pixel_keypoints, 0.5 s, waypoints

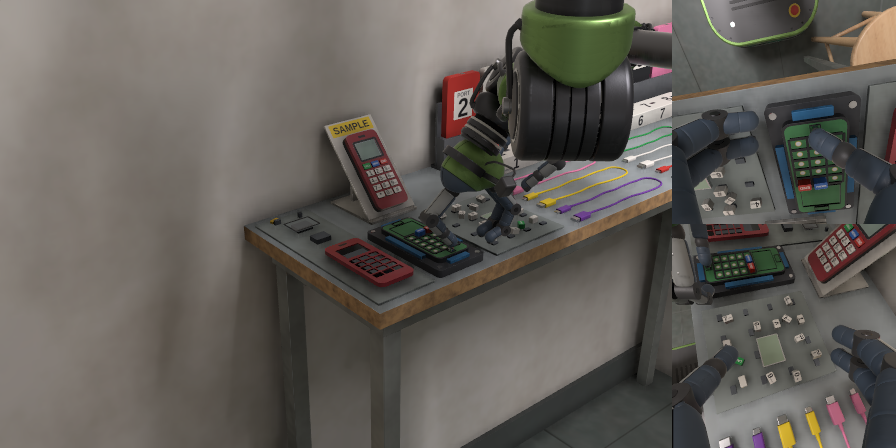R 275 -92 1242, -68 71 17, -37 -54 76, 85, tips 0 -51 146, 12 50 146, -12 50 146. L 189 27 1135, 3 90 43, -93 18 -32, 40, tips 0 29 130, 12 -28 130, -12 -28 130. Base. Camera 534, -3 -90 -42

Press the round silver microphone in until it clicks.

R730327499693436498655386501t500500500i500500501m500500501 L635431507611553506650540508t500500500i500500500m500501500 B500500500
